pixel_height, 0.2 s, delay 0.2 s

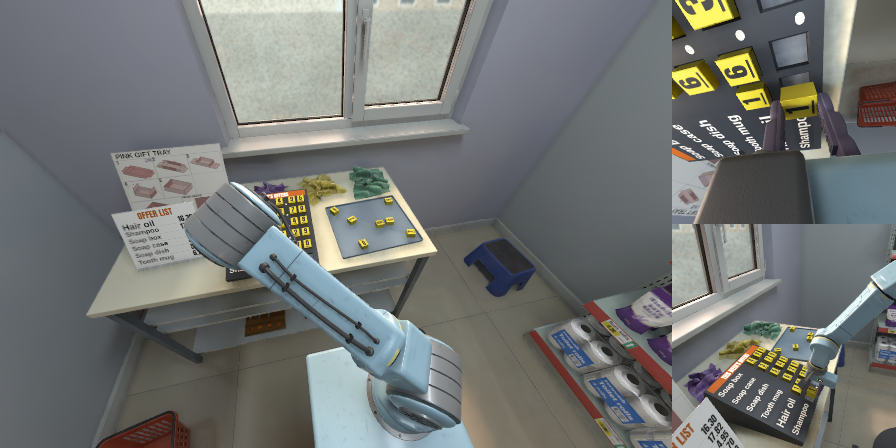R -225 658 468, -6 97 25, 20 26 -95, 32. Camera 731, 0 73 69, 100 0 0

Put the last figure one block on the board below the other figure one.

R273255067500499500469
